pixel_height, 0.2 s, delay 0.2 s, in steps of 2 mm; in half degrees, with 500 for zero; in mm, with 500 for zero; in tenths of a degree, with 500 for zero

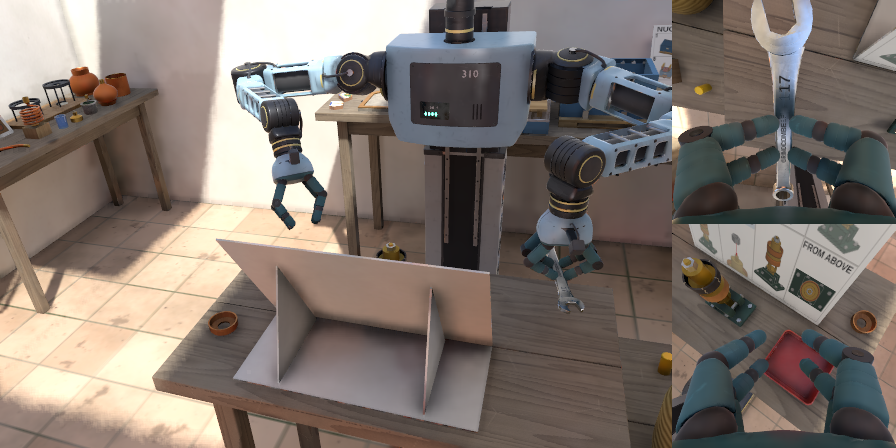R -116 545 985, 15 82 -56, -96 0 -27, 36, tips 19 -26 131, 19 26 131, -19 26 131, -19 -26 131. L 338 597 800, 0 100 1, -99 -1 14, 8, tips 19 12 109, 19 -12 109, -19 -12 109, -19 11 109. Base. Camera 1503, -4 50 87, 100 9 0

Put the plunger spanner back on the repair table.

R302218479500500500501i500500500m500500500r500500500 L553337429498500500492t500493495i500512491m500510492r500491493 B500500500
